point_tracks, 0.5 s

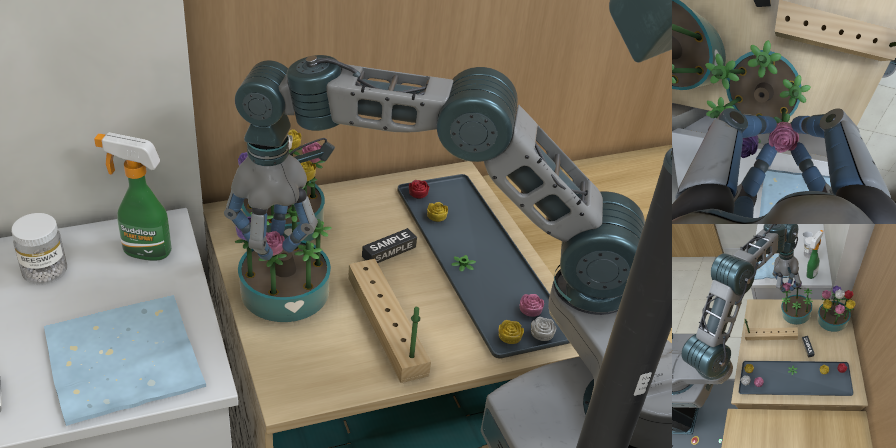R -100 23 1383, -2 77 63, -26 61 -75, 34, tips 0 -27 156, 27 0 157, 0 26 157, -27 0 156. Base. Camera 1059, 2 -78 -63
0: (268.2, 175.6, 1.307)
1: (276.1, 227.3, 1.403)
2: (265.0, 249.1, 1.362)
3: (0.000, -0.027, 0.156)
4: (0.027, 0.000, 0.157)
5: (0.000, 0.026, 0.157)
6: (-0.027, 0.000, 0.156)
base: (0.000, 0.000, 0.000)

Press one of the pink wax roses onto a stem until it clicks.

0: (267.8, 180.4, 1.312)
1: (274.2, 234.5, 1.403)
2: (266.1, 250.3, 1.373)
3: (0.000, -0.019, 0.153)
4: (0.014, 0.000, 0.151)
5: (0.000, 0.013, 0.150)
6: (-0.014, 0.000, 0.151)
